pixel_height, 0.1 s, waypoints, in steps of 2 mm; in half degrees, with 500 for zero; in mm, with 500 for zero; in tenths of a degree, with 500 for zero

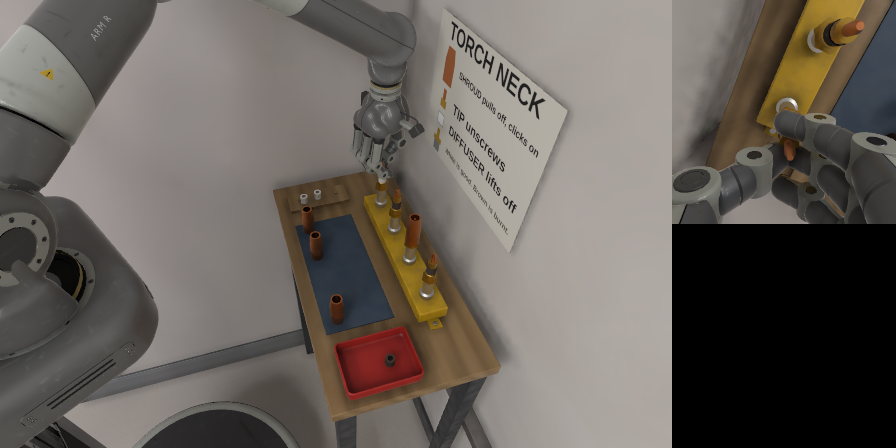R 79 610 756, -1 100 1, -80 0 -60, 0, tips 0 -8 173, 30 1 174, 0 10 177, -30 0 174. Base. Camera 1611, -2 73 69, 100 3 0

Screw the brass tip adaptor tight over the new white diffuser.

R381166501499497499500t500498499i500501500m500502500r500501500 B501500500
